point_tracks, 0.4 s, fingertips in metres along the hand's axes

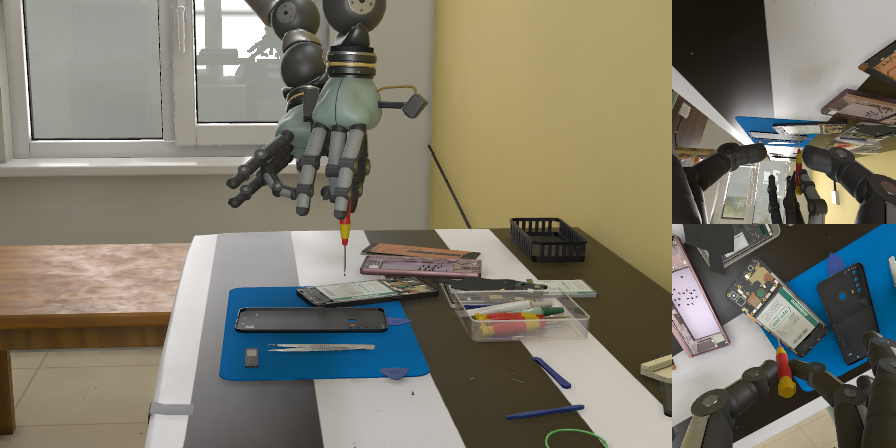R 12 -29 1191, -4 99 12, -36 10 -93, 6, tips 0 -13 144, 23 78 145, 0 10 146, -23 78 145. L -36 -36 1350, 4 84 -54, 100 -1 5, 29, tips 0 25 129, 23 -102 129, 0 -22 131, -23 -103 129. Base. Camera 1051, 0 -97 -22
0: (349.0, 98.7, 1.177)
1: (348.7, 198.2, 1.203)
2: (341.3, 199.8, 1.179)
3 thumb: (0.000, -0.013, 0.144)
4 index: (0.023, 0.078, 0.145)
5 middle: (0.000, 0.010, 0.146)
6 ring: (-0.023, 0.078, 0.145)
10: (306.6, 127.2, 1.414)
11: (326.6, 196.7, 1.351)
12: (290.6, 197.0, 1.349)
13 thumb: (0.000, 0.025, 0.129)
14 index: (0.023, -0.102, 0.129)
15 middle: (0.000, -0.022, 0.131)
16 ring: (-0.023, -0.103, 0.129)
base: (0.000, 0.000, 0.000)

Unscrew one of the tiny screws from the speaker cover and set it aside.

0: (381.8, 104.2, 1.184)
1: (379.3, 203.0, 1.208)
2: (364.6, 202.7, 1.200)
3 thumb: (0.000, 0.005, 0.136)
5 middle: (0.000, -0.020, 0.128)
10: (306.6, 127.0, 1.414)
11: (326.7, 196.5, 1.351)
12: (290.6, 196.8, 1.348)
15 middle: (0.000, -0.022, 0.130)
16 ring: (-0.023, -0.102, 0.130)
